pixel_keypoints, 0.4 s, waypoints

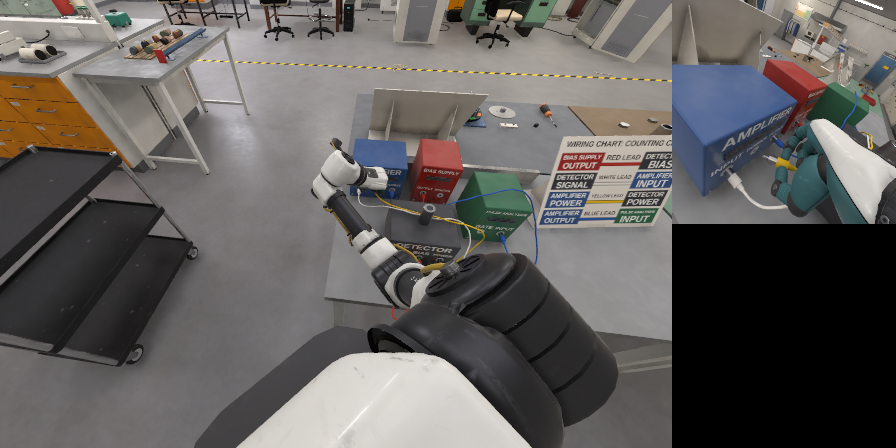R 121 -119 807, 8 36 93, 95 -31 3, 2, tips 19 34 107, 20 56 109, 7 45 63, -10 43 55, -22 42 51. Base. Head -38 52. Camera 1536, 0 -61 -79

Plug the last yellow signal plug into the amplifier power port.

R537443545536464544539463541t501507496i501492496m500500500r500499501l501499500 B500500500
